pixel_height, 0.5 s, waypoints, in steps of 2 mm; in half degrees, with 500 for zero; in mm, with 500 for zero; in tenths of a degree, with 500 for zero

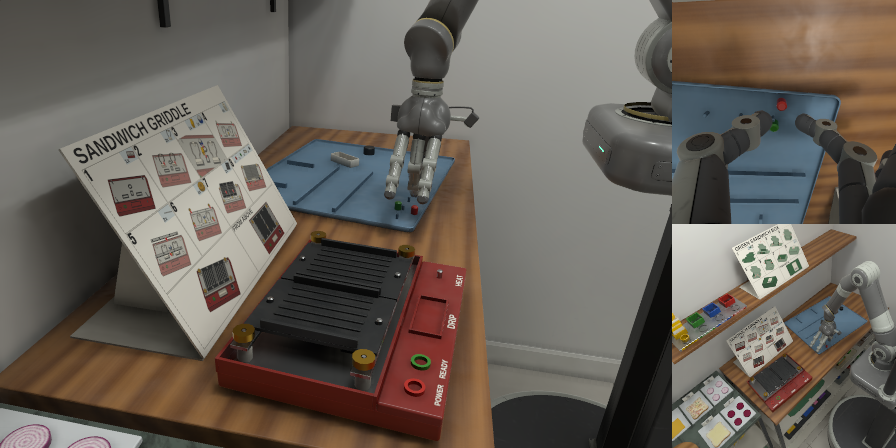R 176 366 998, -2 100 -5, -31 -5 -95, 26, tips 0 -26 176, 30 124 157, 0 23 178, -30 125 157. Base. Camera 1301, 1 42 91, 100 -3 0

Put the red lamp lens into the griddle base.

R414202446500500500501t500500500i500500500m500500500r500500500 B500500500
